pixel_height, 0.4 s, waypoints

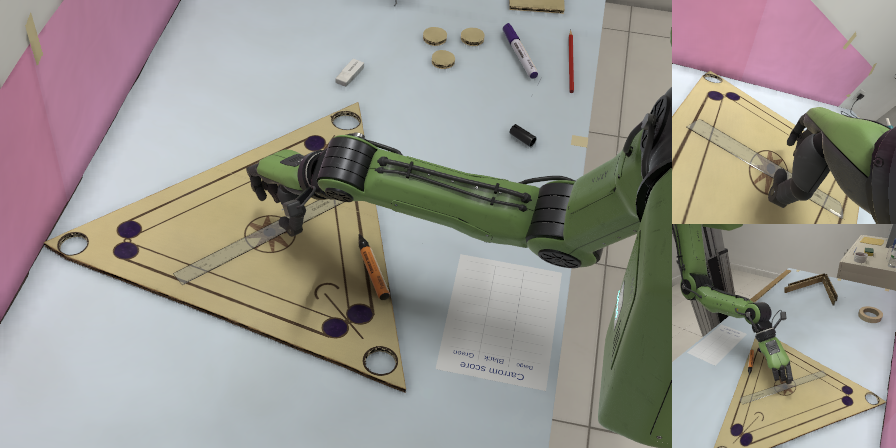R -80 1179 1102, -16 99 6, -60 -14 79, 25, tips 17 19 106, 16 75 107, 6 43 74, -10 40 66. Camera 1235, 1 74 68, 100 -1 0

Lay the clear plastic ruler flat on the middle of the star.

R283206087503498515500t500500500i500501500m500500500r500500499
